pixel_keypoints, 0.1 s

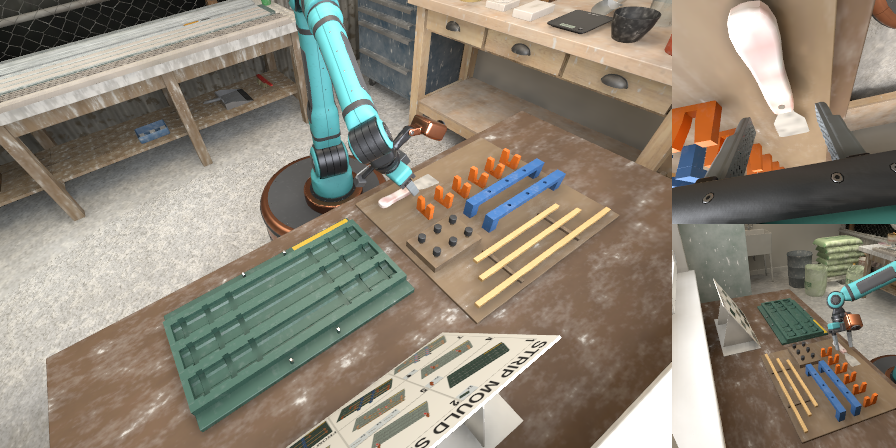R 192 -110 954, 52 34 79, -52 -60 60, 62. Base. Camera 695, -9 -67 -74

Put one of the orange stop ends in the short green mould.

R556391454583439458563416460 B500500500
